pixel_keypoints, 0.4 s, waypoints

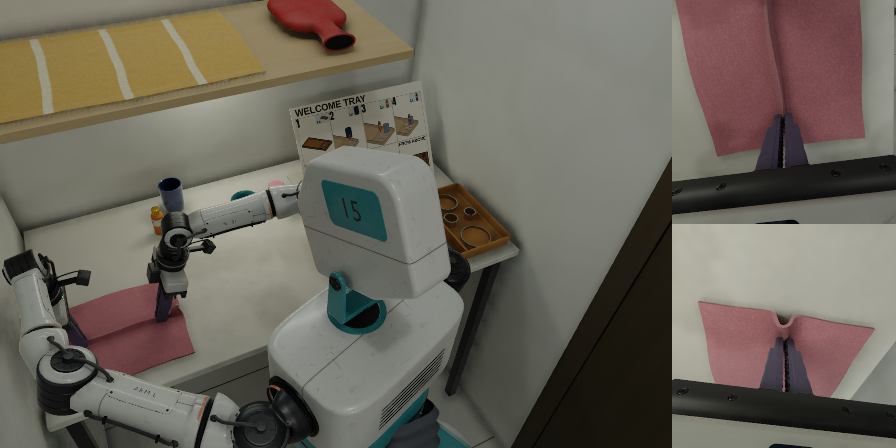R -409 213 1305, -30 78 56, 44 63 -64, 4. L -573 263 1246, 7 69 72, 44 63 -64, 4. Base. Camera 1085, 3 -73 -69

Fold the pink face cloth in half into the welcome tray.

R341545471332597473336610470 L229598462254656463251639467 B500500500
